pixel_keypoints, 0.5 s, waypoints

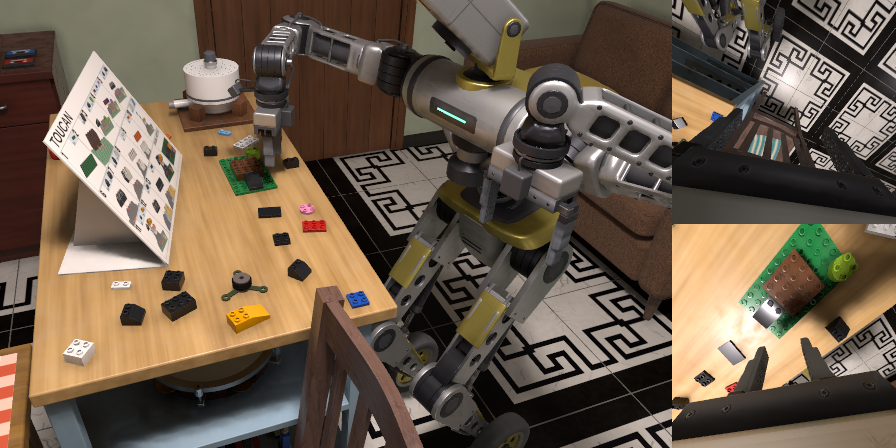R -136 -150 1275, -3 82 58, 18 -56 81, 46. L 258 14 830, -2 82 57, 58 48 -66, 110. Base. Camera 1509, 2 -82 -57

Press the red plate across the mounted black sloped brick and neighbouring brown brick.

R472389397473483400472456405 L699402500 B500500500
